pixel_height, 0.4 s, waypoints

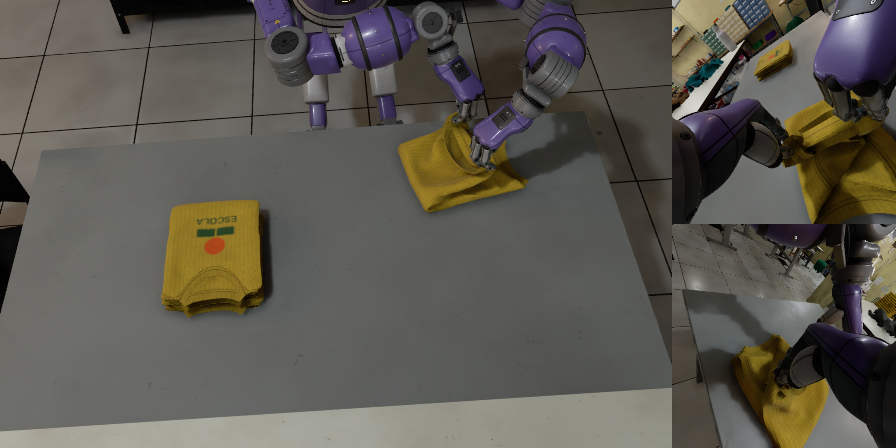R 213 1124 1061, -1 100 0, 65 0 -76, 0, tips 13 42 125, 22 48 125, 3 52 127, -13 47 122. L 247 1123 935, 0 100 0, 92 0 39, 0, tips 19 -44 122, 22 -60 127, 5 -56 126, -12 -50 122. Base. Camera 1237, -5 82 57, 100 6 0

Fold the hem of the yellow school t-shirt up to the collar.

R473121073499501499500t508544473i496475486m502483490r500500500 L496164073500504500500t502465478i497530486m500514493r500500500
